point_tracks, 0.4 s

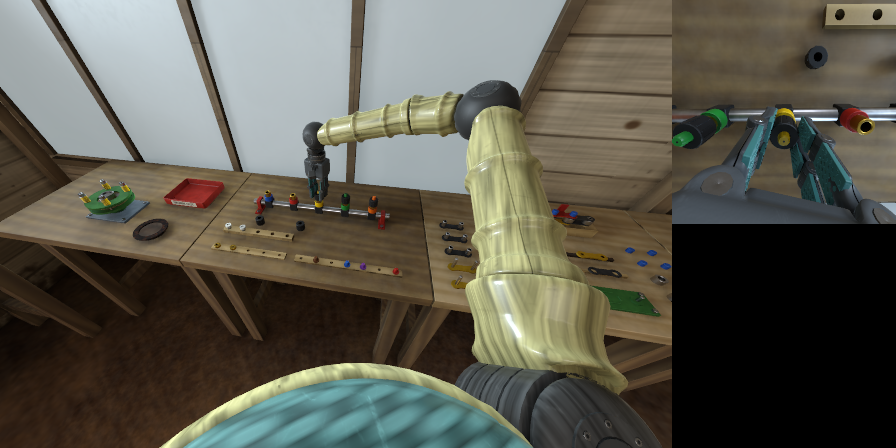R -69 -125 936, -1 73 69, -89 -32 33, 30. Head -22 43. Camera 666, 0 -73 -69
0: (316.2, 164.7, 0.853)
1: (323.1, 193.5, 0.927)
2: (312.2, 190.0, 0.944)
head: (-0.389, 0.755)

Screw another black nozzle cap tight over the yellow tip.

0: (316.3, 164.6, 0.853)
1: (318.7, 194.9, 0.919)
2: (316.7, 188.6, 0.950)
